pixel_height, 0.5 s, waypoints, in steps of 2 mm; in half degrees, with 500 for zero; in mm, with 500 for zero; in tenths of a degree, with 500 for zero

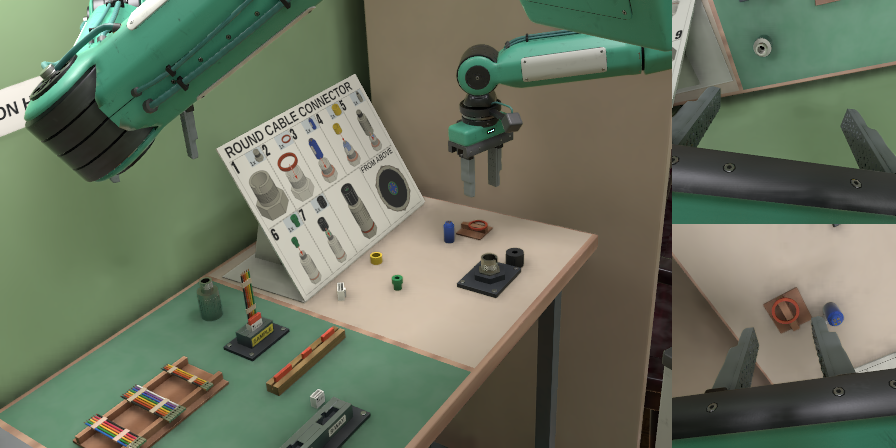R 201 626 1306, 1 100 -1, -81 0 -58, 49. L -307 439 1085, 0 100 0, -85 0 -53, 110. Base. Camera 1528, -4 46 89, 100 9 0

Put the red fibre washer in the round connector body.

R477219413500498501500 L152160545500500500500 B500500500
